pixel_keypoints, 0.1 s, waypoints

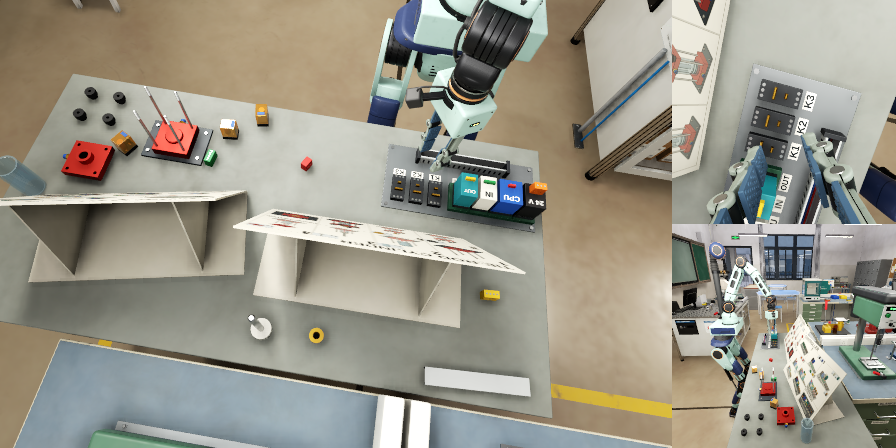R 193 -141 762, -6 38 92, -36 -87 33, 38. Base. Camera 778, 5 -39 -92

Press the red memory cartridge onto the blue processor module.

R562326515558400515541369510 B500499500
